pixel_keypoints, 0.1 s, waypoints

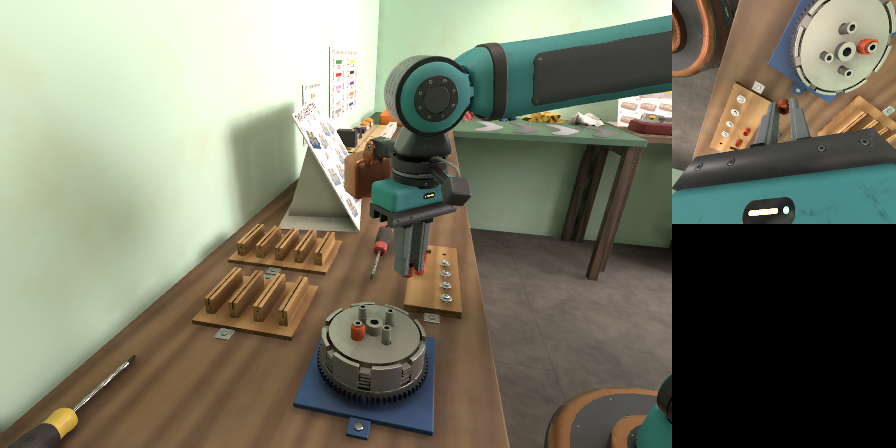R 101 54 549, -1 92 40, -85 20 -48, 16. Camera 371, 1 -92 -39

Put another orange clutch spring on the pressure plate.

R569439364567575369554582381
